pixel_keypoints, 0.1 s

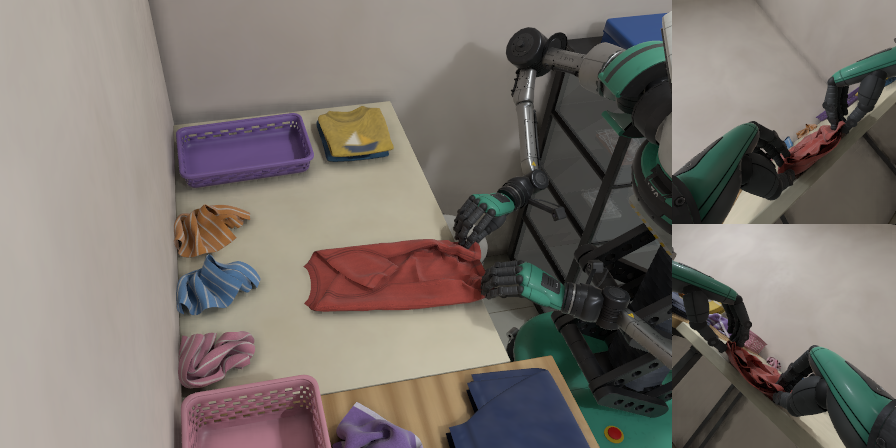R 282 40 1378, -61 79 6, -46 -30 -83, 1, tips 15 37 125, 20 53 126, 4 52 126, -13 47 122, -28 49 109. L 309 124 1286, -75 26 61, 58 70 41, 14, tips 15 -34 123, 21 -65 124, 4 -60 125, -12 -60 121, -28 -62 109. Base. Camera 1772, 0 -72 -69

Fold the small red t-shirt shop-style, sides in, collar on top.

R666460500632528498629526502t502522491i500488495m501493496r500500500l500500500 L717583488666616492652587485t500516501i500490502m500487500r500488500l501489500 B500500500
